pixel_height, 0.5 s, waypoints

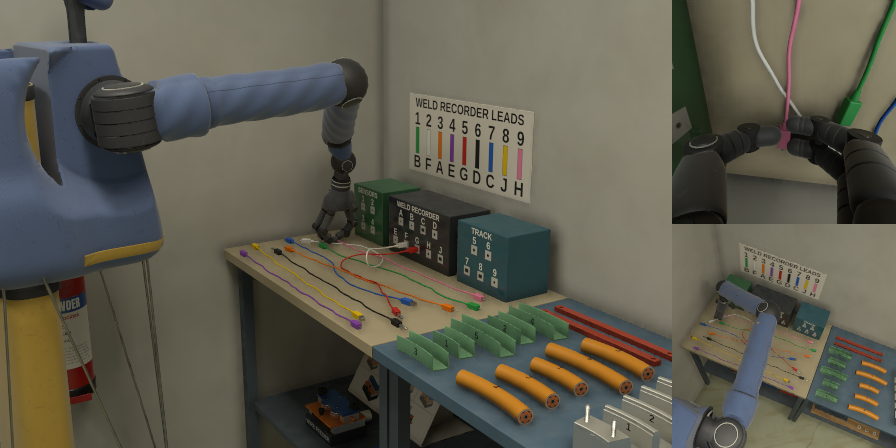R -17 732 2520, -12 98 18, -82 1 -57, 5, tips 0 -15 158, 15 12 159, -15 15 160. Base. Camera 739, 0 26 97, 100 2 0

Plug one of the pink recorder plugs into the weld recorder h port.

R333214097500528501495t500515490i500490494m500485493 B500500501
